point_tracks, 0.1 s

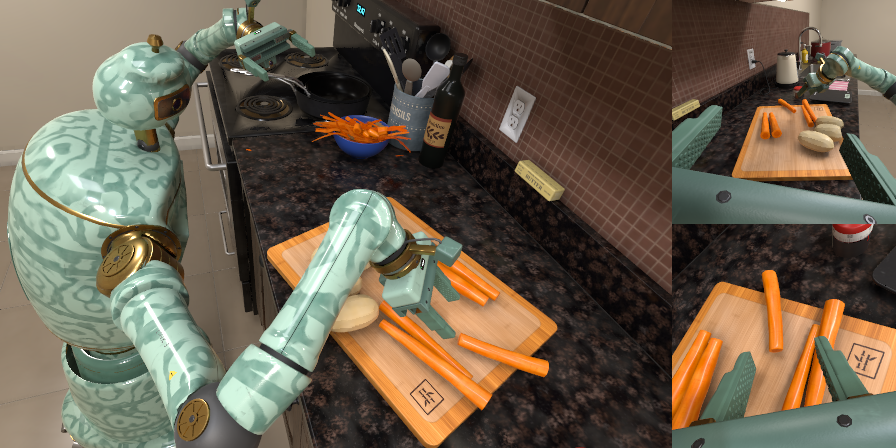R 168 132 589, 64 66 39, -30 68 -66, 56. L -103 -340 823, 62 60 -50, -78 55 -31, 110. Camera 594, 9 -75 -66
0: (401.3, 261.1, 0.542)
1: (449.7, 290.8, 0.614)
2: (443.8, 333.1, 0.564)
10: (256.2, 39.7, 0.883)
11: (260.2, 74.4, 0.803)
12: (310.7, 48.1, 0.843)

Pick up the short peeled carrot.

0: (431.0, 261.5, 0.570)
1: (470.7, 299.5, 0.637)
2: (464.1, 334.9, 0.587)
10: (256.1, 39.7, 0.883)
11: (260.0, 74.4, 0.803)
12: (310.6, 48.1, 0.843)
